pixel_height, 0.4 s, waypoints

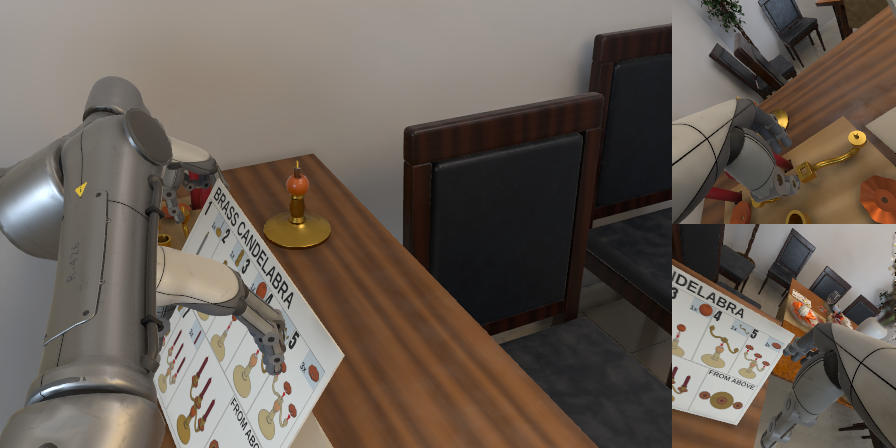R -116 517 573, 1 100 0, 97 -1 25, 104, tips 9 -10 133, 25 112 135, 7 113 135, -11 113 131. L -222 678 1111, 1 100 0, -90 1 -43, 40, tips 14 -23 134, 25 -79 135, 6 -79 135, -11 -43 71. Base. Camera 806, 1 53 85, 100 -2 0

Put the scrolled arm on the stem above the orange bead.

R206356289500500500500 L197235082500500501501t500500500i500500500m500500500r501500500 B500500500
